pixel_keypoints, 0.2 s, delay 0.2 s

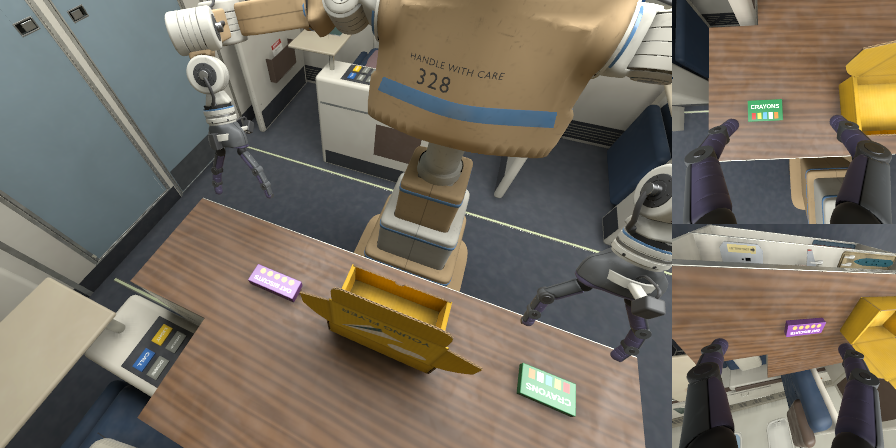R -211 -76 687, 13 88 46, 90 10 -43, 126, tips 0 -74 146, 0 74 147. L 362 169 466, -16 85 50, -91 -33 26, 108, tips 0 63 146, 0 -62 147. Base. Camera 683, -4 -56 -82

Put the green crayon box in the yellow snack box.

R414433442390502434446526450t500500500i500500500 L809632517713694496811753491t500500500i500500500 B500500500
